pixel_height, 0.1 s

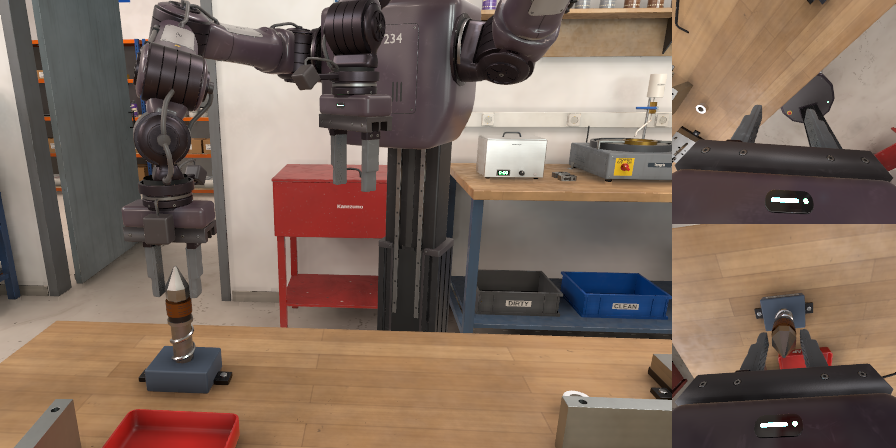R -223 271 631, 0 100 0, 100 0 -9, 42. L 26 133 706, 0 100 0, -59 0 81, 57. Base. Camera 419, 0 27 96, 100 0 0

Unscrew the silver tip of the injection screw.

R176286148500555501500 L353179286 B500500500
